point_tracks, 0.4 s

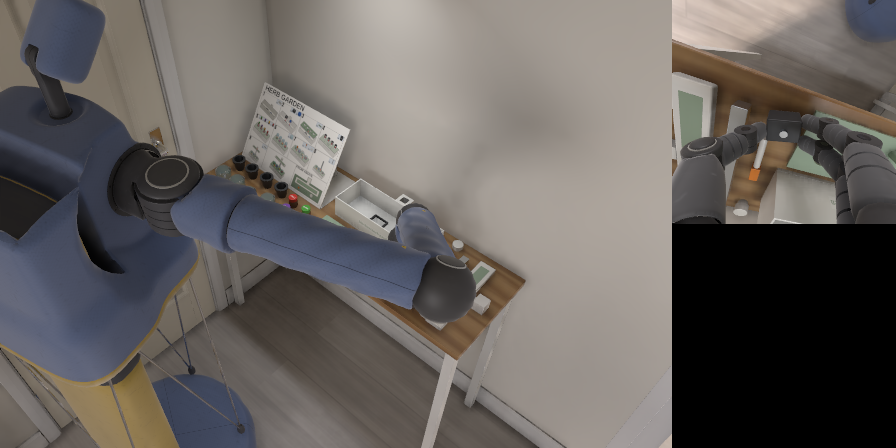R 195 190 1750, 8 56 82, -90 -32 31, 40, tips 0 -33 176, 15 31 178, -15 30 178. Base. Camera 1441, 0 -69 -72
0: (400.6, 266.3, 1.651)
1: (409.4, 290.1, 1.740)
2: (390.7, 282.9, 1.759)
3: (0.000, -0.033, 0.176)
4: (0.015, 0.031, 0.178)
5: (-0.015, 0.030, 0.178)
base: (0.000, 0.000, 0.000)

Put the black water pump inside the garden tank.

0: (389.5, 232.8, 1.665)
1: (396.7, 257.7, 1.755)
2: (383.2, 252.0, 1.771)
3: (0.000, -0.023, 0.174)
4: (0.015, 0.024, 0.176)
5: (-0.015, 0.022, 0.176)
